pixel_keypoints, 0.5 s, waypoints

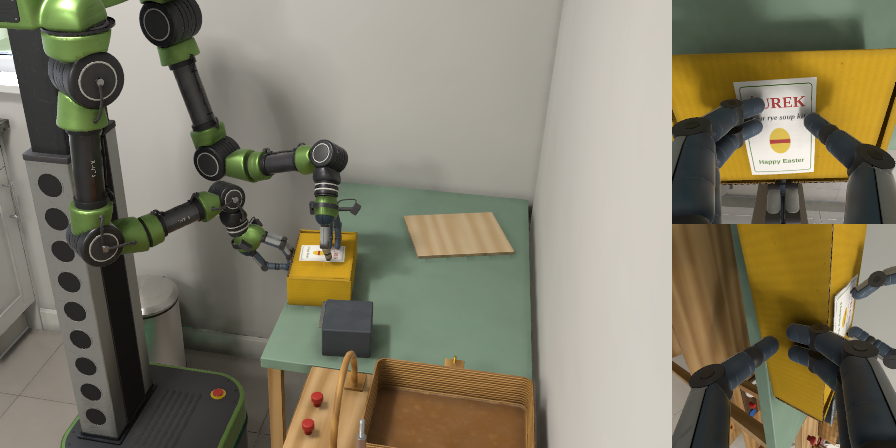R -127 100 1980, 83 53 18, 55 -70 -47, 7, tips 0 -14 144, 12 11 144, -12 10 145. L -13 64 1943, 8 88 47, -21 48 -85, 37, tips 0 27 145, 12 -26 146, -12 -27 147. Base. Camera 1905, 1 -87 -49

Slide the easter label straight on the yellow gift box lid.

R432523497468566498475552496t500497502i500508505m500505503 L492475501493547499499528503t500500500i500499500m500498502 B500500500
